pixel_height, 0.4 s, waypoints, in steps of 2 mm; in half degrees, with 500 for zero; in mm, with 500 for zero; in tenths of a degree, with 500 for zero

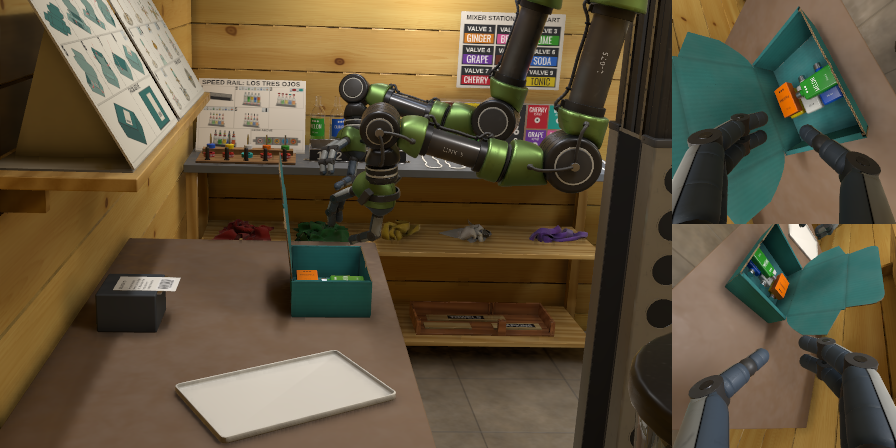R 7 423 1952, -38 58 -72, -50 -78 -37, 32, tips 0 -25 146, 12 24 147, -12 24 147. L 33 451 1613, -45 76 47, 66 64 -39, 35, tips 0 26 145, 12 -26 146, -12 -26 147. Base. Camera 1422, 1 27 96, 100 -3 0

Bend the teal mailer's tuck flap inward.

R306171511448524477501t500500500i500500500m500500500 L330231495542458496501t500500500i500501500m500500500
